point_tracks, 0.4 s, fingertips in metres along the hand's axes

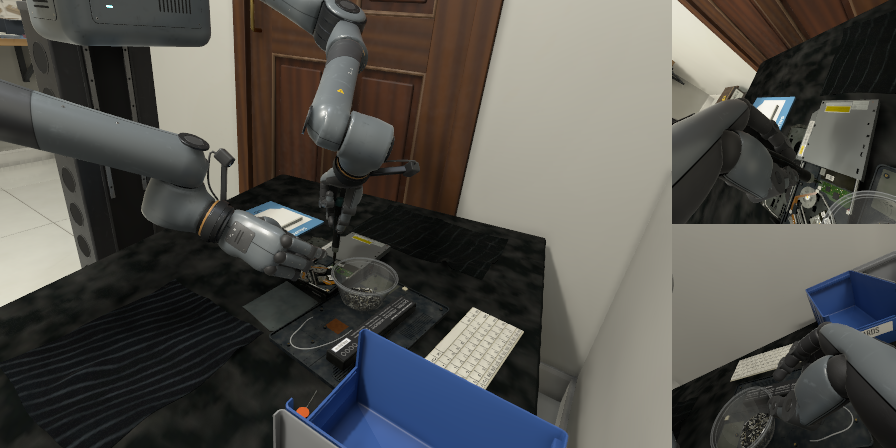R -40 45 640, 69 28 67, 55 39 -73, 8, tips 16 29 123, 25 64 125, 6 44 75, -13 40 67. L 7 -3 793, -15 88 44, 27 47 -84, 8, tips 16 -34 123, 24 -57 124, 6 -59 124, -14 -43 56. Base. Camera 960, 7 -90 -44
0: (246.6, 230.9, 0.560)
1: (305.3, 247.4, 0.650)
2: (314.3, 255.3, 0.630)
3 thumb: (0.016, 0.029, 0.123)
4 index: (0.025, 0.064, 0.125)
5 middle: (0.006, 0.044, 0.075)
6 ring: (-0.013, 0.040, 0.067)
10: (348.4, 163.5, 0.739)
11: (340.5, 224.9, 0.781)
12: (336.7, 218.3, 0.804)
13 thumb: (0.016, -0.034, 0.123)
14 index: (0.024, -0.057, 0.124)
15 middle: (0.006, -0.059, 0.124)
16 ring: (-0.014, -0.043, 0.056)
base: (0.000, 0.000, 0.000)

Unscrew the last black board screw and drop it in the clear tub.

0: (246.7, 231.0, 0.559)
1: (305.3, 247.4, 0.650)
2: (314.3, 255.2, 0.630)
3 thumb: (0.017, 0.029, 0.124)
4 index: (0.025, 0.063, 0.125)
10: (348.1, 162.1, 0.739)
11: (339.7, 222.7, 0.784)
12: (336.9, 218.0, 0.801)
13 thumb: (0.021, -0.070, 0.105)
14 index: (0.023, -0.039, 0.115)
15 middle: (0.006, -0.039, 0.112)
16 ring: (-0.013, -0.042, 0.057)
